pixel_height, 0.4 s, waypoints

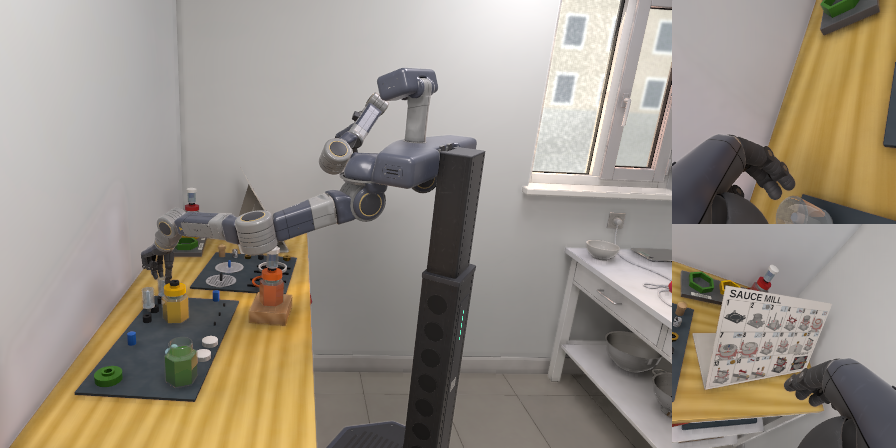R 50 337 1907, 0 100 0, -86 0 52, 96, tips 15 -12 123, 21 106 124, 4 106 125, -13 107 122, -28 104 102. L -493 654 1446, 0 100 0, 69 0 -73, 43, tips 14 -18 125, 23 -76 126, 6 -76 126, -10 -41 66, -22 -39 60. Base. Camera 739, 2 30 95, 100 -6 0

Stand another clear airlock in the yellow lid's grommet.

R343157402 L162282065500500500499t500500500i500500500m500500500r500500500l501500499 B500500500
